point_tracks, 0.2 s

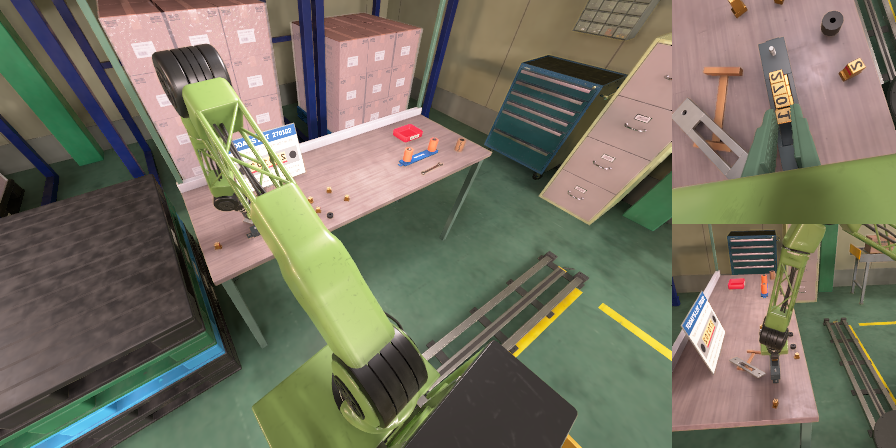R -284 -28 1163, 49 32 81, 54 62 -57, 18. Base. Camera 886, 0 -68 -73
0: (250.2, 206.8, 1.066)
1: (269.1, 214.2, 1.174)
2: (272.4, 219.4, 1.152)
base: (0.000, 0.000, 0.000)

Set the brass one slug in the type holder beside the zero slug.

0: (250.5, 207.2, 1.069)
1: (269.6, 215.1, 1.175)
2: (272.2, 219.2, 1.157)
